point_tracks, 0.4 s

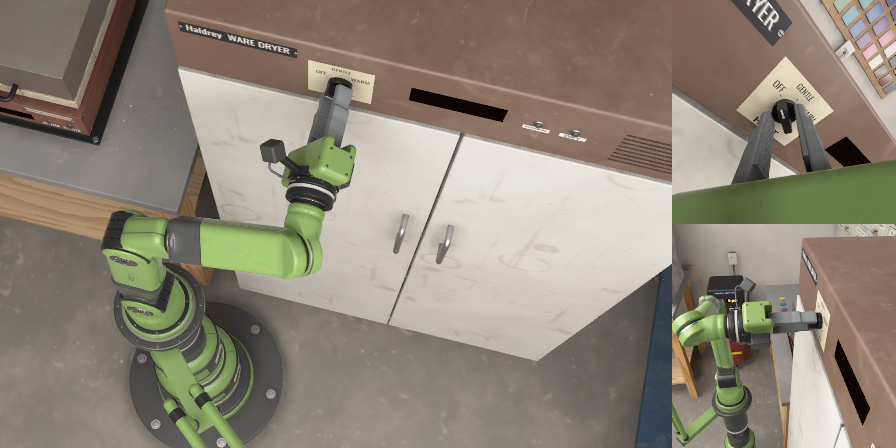R 2 -181 1315, 23 -93 29, 51 -14 -85, 28. Camera 2736, 3 -30 -95
0: (315.9, 170.3, 1.280)
1: (327.8, 93.9, 1.336)
2: (345.9, 84.7, 1.295)

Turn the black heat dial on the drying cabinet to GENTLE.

0: (316.6, 168.8, 1.281)
1: (332.4, 90.6, 1.328)
2: (342.9, 85.3, 1.304)
